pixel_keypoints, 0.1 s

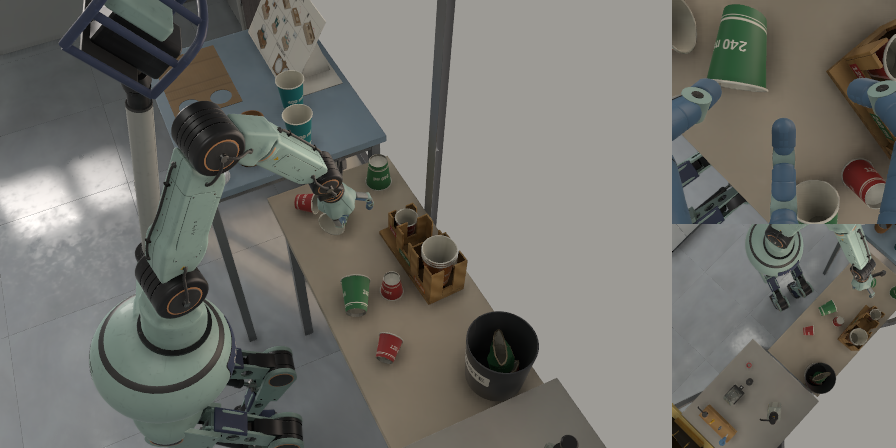R 24 -21 1717, 22 36 91, 75 54 -39, 71, tips 0 -62 147, 54 31 146, 5 -3 135. Base. Camera 1437, -6 -63 -77

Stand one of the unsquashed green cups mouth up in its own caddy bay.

R494464507489468507516504509t500500500i500500500m500501500 B500500500
